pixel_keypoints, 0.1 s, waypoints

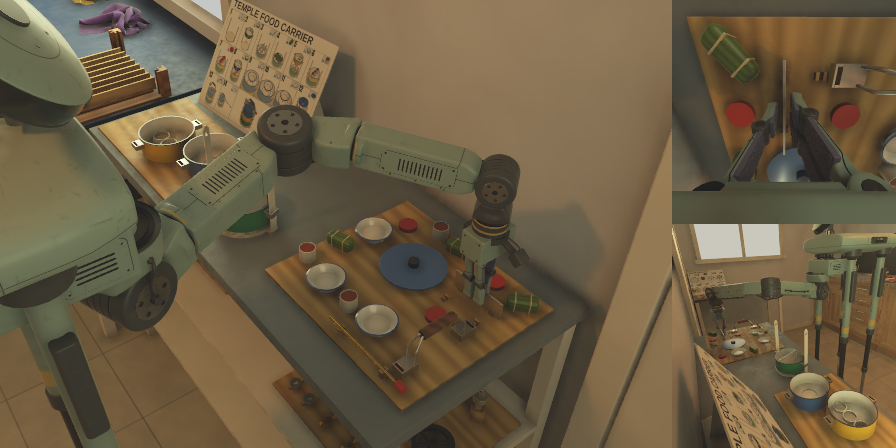R 268 121 1307, 1 78 63, -80 38 -46, 15. Base. Camera 1742, 0 -78 -63

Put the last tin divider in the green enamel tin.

R651521499645591497638597502 B500500500
